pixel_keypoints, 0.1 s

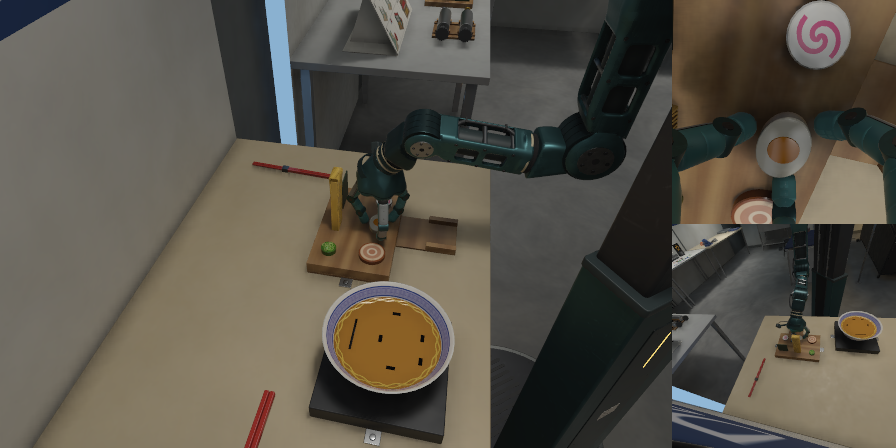R 88 -4 999, 2 73 69, 89 31 -35, 48, tips 0 -31 152, 28 16 152, -29 16 152. Base. Camera 729, -2 -73 -69

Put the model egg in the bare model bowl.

R544427501529490499556503502t500504500i496498500m503498500 B500500500
